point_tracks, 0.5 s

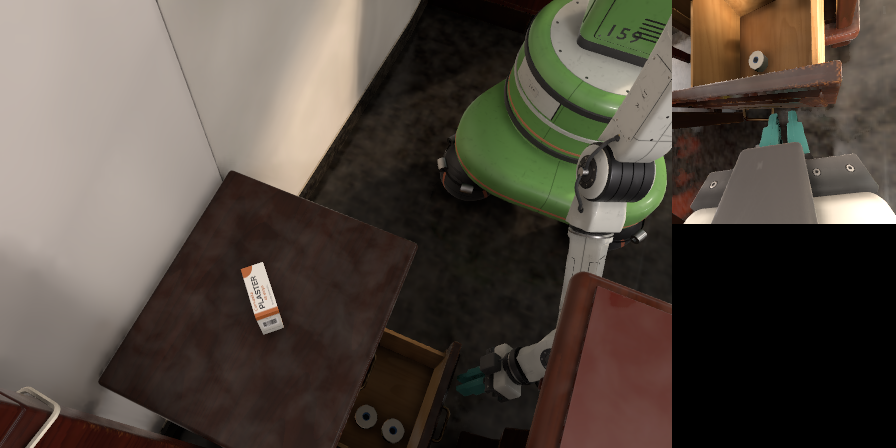R 269 334 1082, -60 45 66, 24 -68 69, 14. Camera 1251, 1 -44 -90
0: (511.8, 368.3, 1.003)
1: (463.6, 391.1, 1.070)
2: (464.8, 376.5, 1.094)

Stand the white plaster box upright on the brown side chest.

0: (510.4, 369.6, 1.006)
1: (462.1, 392.0, 1.073)
2: (463.2, 377.3, 1.096)
